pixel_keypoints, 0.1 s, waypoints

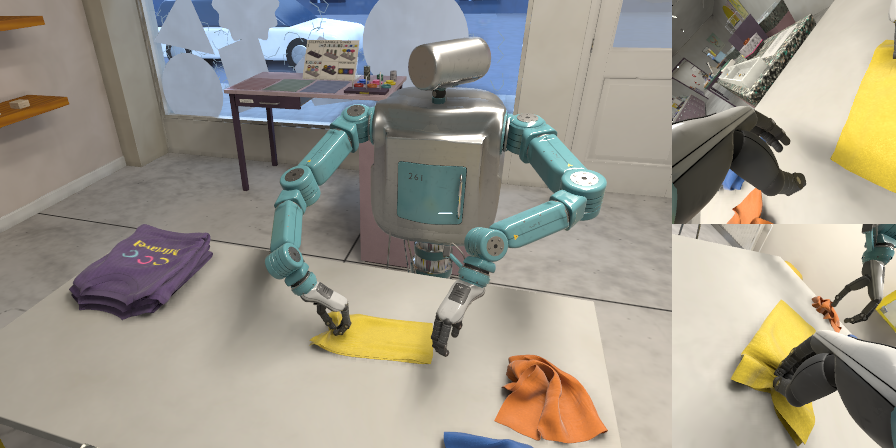R -4 259 1201, 6 88 48, 96 8 -27, 0, tips 17 45 120, 21 58 124, 4 54 123. L 241 249 1037, 4 88 48, 63 -39 67, 46, tips 15 -16 124, 21 -77 126, 4 -77 126. Base. Camera 1618, -4 -88 -48

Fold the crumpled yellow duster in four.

R495596500494653500502655500t502520490i500479491m500494498 L615604500618658502602685498t499500500i500500500m500501500 B500500500
